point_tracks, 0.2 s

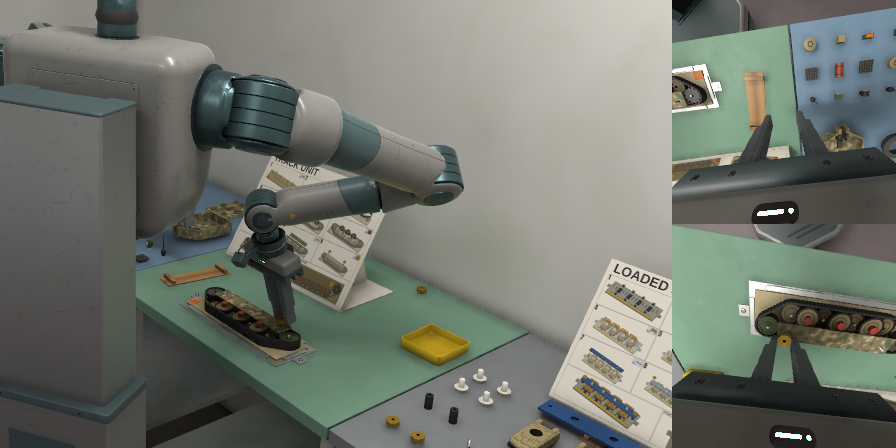R -109 192 1754, 13 84 52, -68 -30 66, 25. L -381 -13 2058, -8 93 35, -70 -30 65, 44. Base. Camera 1658, 8 -93 -35
0: (273.9, 267.6, 1.692)
1: (290.5, 317.9, 1.739)
2: (276.8, 309.9, 1.769)
10: (182.2, 171.3, 2.016)
11: (174.1, 213.8, 2.079)
12: (189.0, 221.4, 2.037)
base: (0.000, 0.000, 0.000)

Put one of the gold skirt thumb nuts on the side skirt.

0: (273.6, 268.8, 1.693)
1: (286.3, 316.8, 1.749)
2: (280.2, 313.2, 1.762)
10: (182.1, 171.4, 2.016)
11: (174.1, 213.8, 2.079)
12: (189.0, 221.5, 2.037)
base: (0.000, 0.000, 0.001)
